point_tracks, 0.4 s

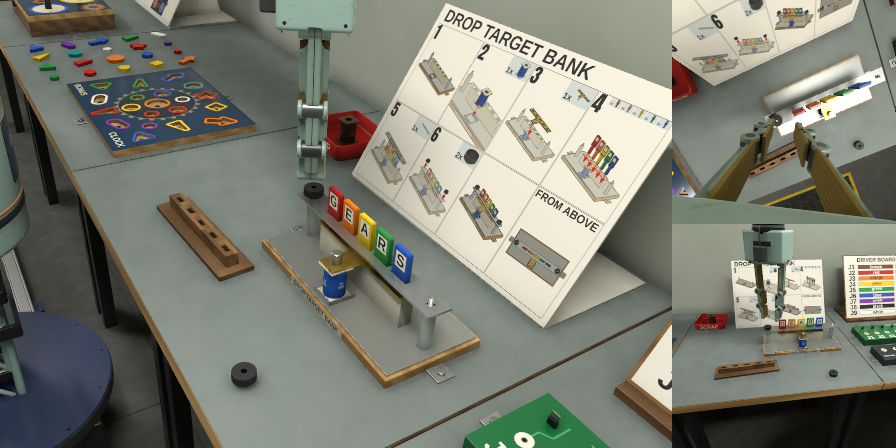R -29 -90 800, -5 84 54, 0 54 -84, 40. Base. Camera 506, 6 -84 -54
0: (314.3, 54.8, 0.734)
1: (312.1, 139.5, 0.825)
2: (310.3, 161.5, 0.774)
base: (0.000, 0.000, 0.000)

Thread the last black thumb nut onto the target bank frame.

0: (305.6, 63.8, 0.700)
1: (289.8, 152.1, 0.786)
2: (315.2, 173.7, 0.744)
